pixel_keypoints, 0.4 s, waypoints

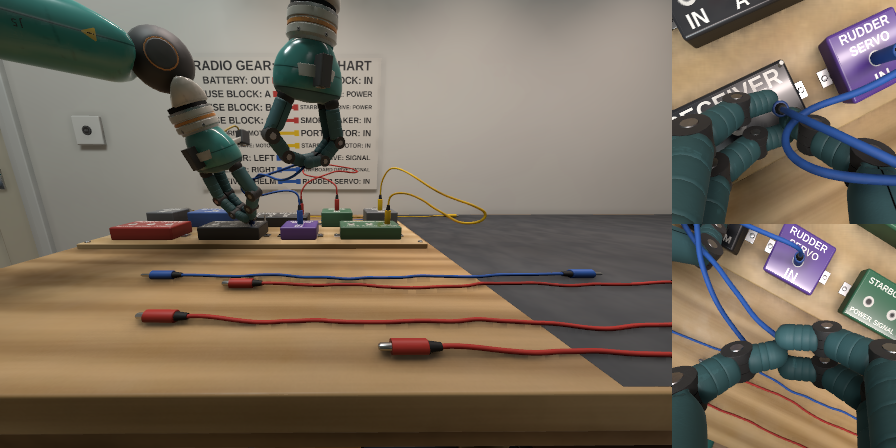R -48 -85 333, -12 90 43, 85 -12 51, 0, tips 0 -7 130, 12 3 131, -12 3 131. L -160 -19 409, 28 82 51, 87 1 -49, 0, tips 0 5 143, 12 -12 147, -12 1 142. Base. Head 0 13. Camera 126, 0 -98 -22

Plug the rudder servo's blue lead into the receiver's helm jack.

R473271499t500505497i500496498m500496498 L376390503416487499408487500t500480488i500523489m500510495 B500500500 E498499
